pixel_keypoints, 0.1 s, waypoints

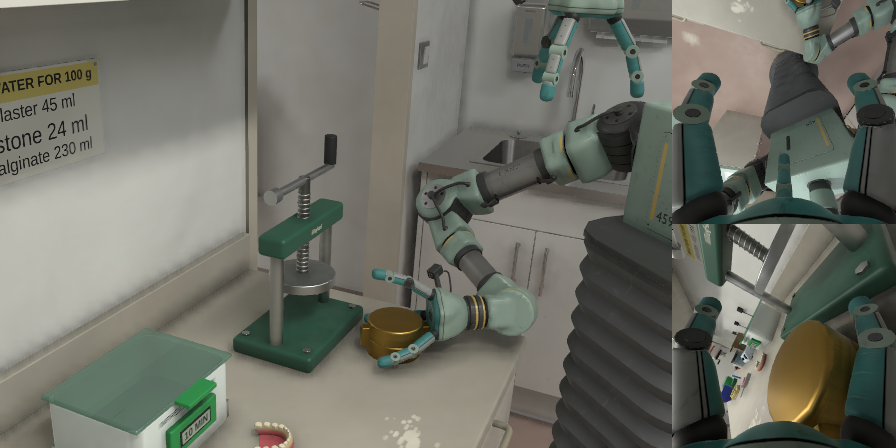R 72 159 1221, -99 4 -11, -1 93 38, 142, tips 0 -81 147, 72 42 146, -72 41 146. L 325 -191 981, -3 93 36, -33 -35 88, 142, tips 0 82 147, 71 -41 147, -71 -41 147. Camera 643, 4 -93 -36

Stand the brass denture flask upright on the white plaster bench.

R610576498547524482543652483t500499500i499500500m500500500 L750154499702276500776307500
